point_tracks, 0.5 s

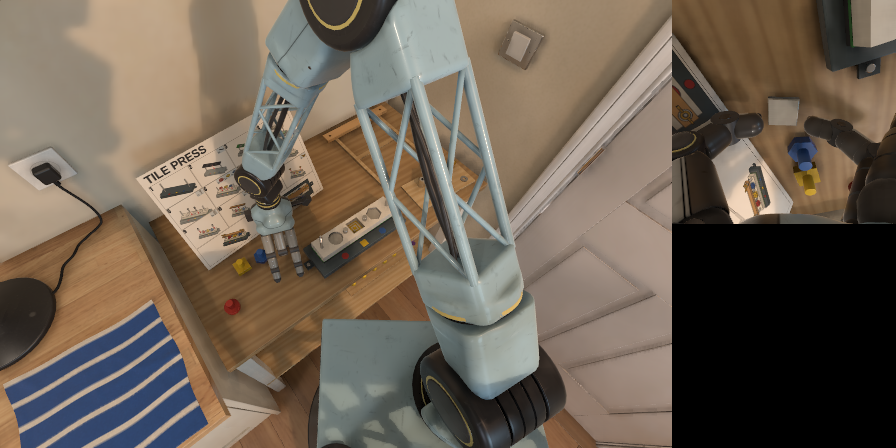R -158 39 933, 1 54 84, 28 81 -52, 42, tips 0 -34 158, 30 125 157, 0 32 160, -30 122 159. Base. Head 1 59. Camera 1646, 0 -52 -85
0: (271.9, 212.9, 0.832)
1: (277.1, 227.9, 0.949)
2: (281.4, 246.1, 0.916)
3: (0.000, -0.034, 0.158)
4: (0.030, 0.125, 0.157)
5: (0.000, 0.032, 0.160)
6: (-0.030, 0.122, 0.159)
base: (0.000, 0.000, 0.000)
head: (0.023, 1.023)

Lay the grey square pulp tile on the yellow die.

0: (272.3, 214.9, 0.838)
1: (277.2, 229.5, 0.955)
2: (281.6, 247.6, 0.923)
4: (0.030, 0.124, 0.157)
6: (-0.030, 0.124, 0.158)
head: (0.022, 1.025)
